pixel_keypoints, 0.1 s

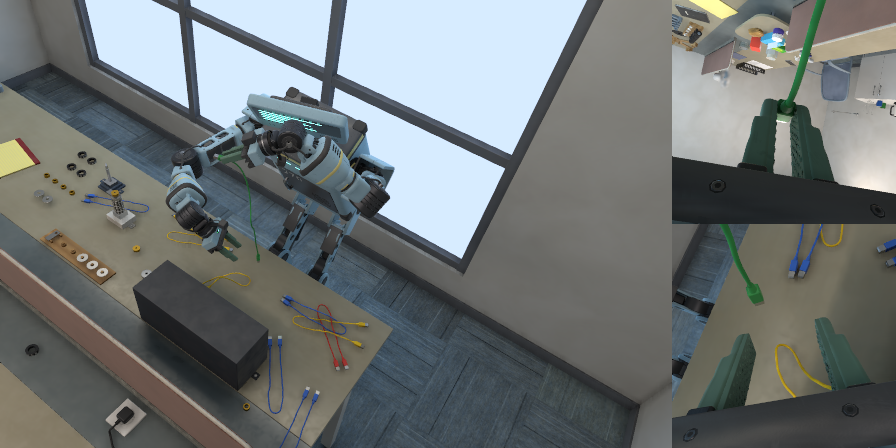R -345 94 1723, 59 59 56, -7 73 -68, 50. L -310 -190 1420, -92 22 33, -7 72 -69, 13. Base. Camera 1568, 12 -68 -72

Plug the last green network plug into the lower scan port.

R374509500401528500397551500 L427382500389402503391396497 B500499500
